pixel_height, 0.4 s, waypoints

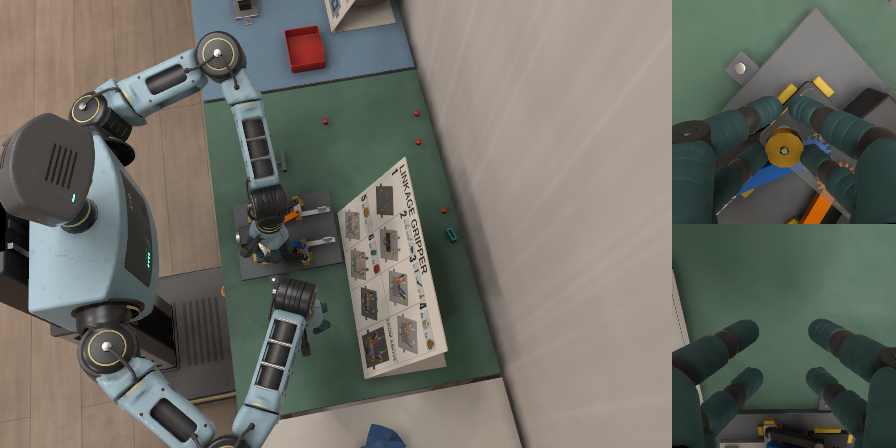R -89 1261 261, 1 100 -2, -99 0 -17, 30, tips 18 -23 131, 19 23 131, -19 23 131, -19 -23 131. L -181 1307 447, -11 98 -15, -80 0 59, 3, tips 19 10 130, 19 -9 129, -19 -18 130, -19 18 130. Base. Camera 1371, -1 93 37, 100 2 0

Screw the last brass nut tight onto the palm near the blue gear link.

R304324110500500500499t500500500i500500501m500500500r500500500 L267251064500501500532t500515501i500483502m500492501r500508500 B500500500
